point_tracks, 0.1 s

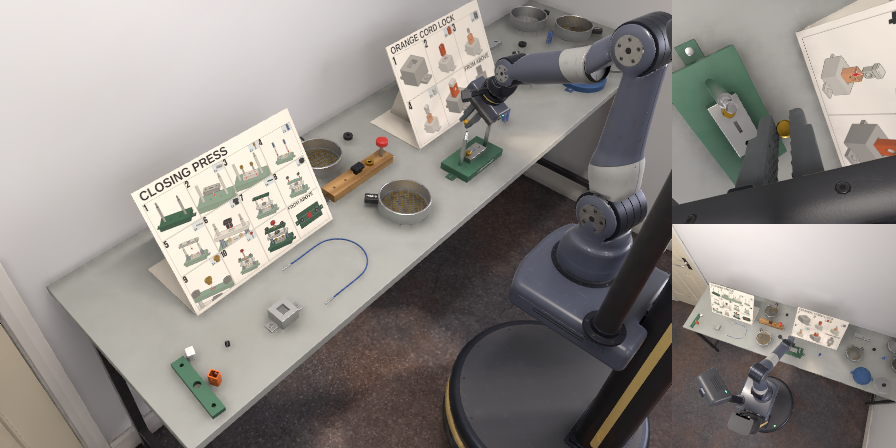R 347 -274 1578, -29 37 88, -57 -81 15, 12. Base. Camera 1060, 0 -71 -71
0: (489.7, 94.4, 1.472)
1: (469.8, 124.4, 1.575)
2: (462.5, 114.8, 1.580)
base: (0.000, 0.000, 0.000)

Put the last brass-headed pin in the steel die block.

0: (491.6, 94.2, 1.474)
1: (470.6, 124.0, 1.577)
2: (465.5, 115.1, 1.583)
